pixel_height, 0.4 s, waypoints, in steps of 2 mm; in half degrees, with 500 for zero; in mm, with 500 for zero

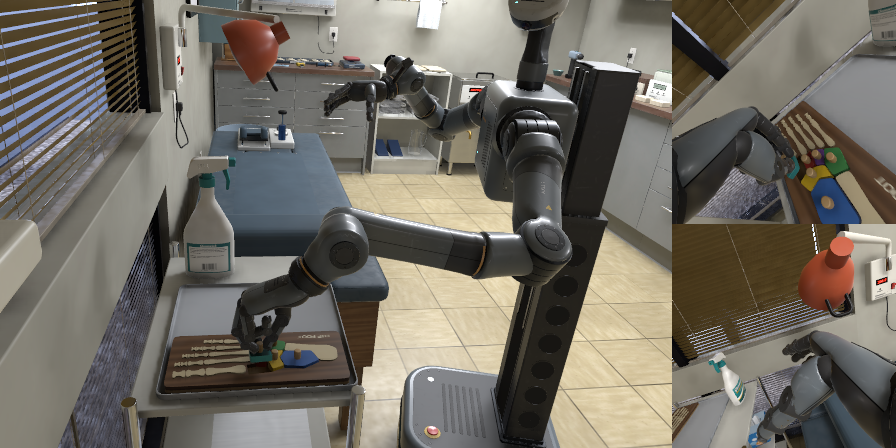R 52 284 1388, -35 54 -76, -94 -17 31, 96, tips 17 -13 122, 29 106 124, 6 107 125, -18 107 121. L -87 524 709, -8 100 -1, 100 8 6, 1, tips 16 -37 123, 24 -52 124, 6 -56 124, -13 -42 57. Camera 1414, 3 40 92, 100 -6 0

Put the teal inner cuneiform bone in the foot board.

R348110565 L259346439501497499499t502488497i499506498m500506498r500500500
